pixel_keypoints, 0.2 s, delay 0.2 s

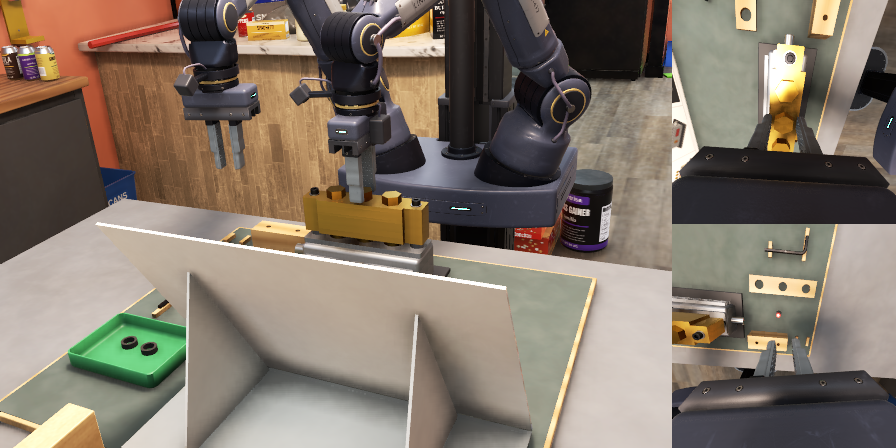R -172 -103 1100, 8 91 41, -96 -5 28, 22. L 40 -53 1024, 8 91 41, 43 -40 81, 35. Base. Camera 542, -8 -91 -41

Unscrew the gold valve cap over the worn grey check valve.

R383295500 L520332500542442487509453513
